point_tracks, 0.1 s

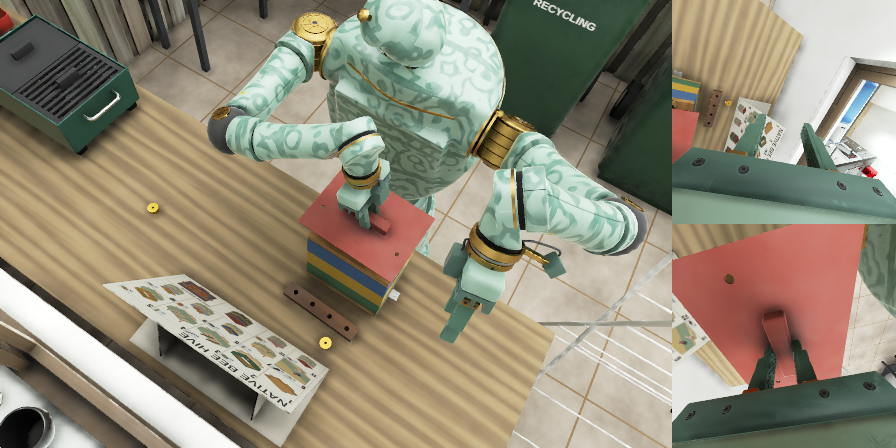R 67 -15 1011, 15 58 80, 57 -71 41, 23. L 164 135 716, -27 78 56, -28 49 -82, 50. Base. Camera 1175, 7 -46 -88
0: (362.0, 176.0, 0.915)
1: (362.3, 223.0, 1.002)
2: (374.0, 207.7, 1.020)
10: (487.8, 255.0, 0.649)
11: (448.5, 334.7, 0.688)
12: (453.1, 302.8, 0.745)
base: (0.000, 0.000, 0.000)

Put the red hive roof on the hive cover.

0: (362.8, 177.1, 0.918)
1: (367.0, 219.7, 1.010)
2: (372.1, 212.5, 1.018)
10: (487.5, 254.8, 0.649)
11: (448.2, 334.5, 0.688)
12: (452.9, 302.7, 0.745)
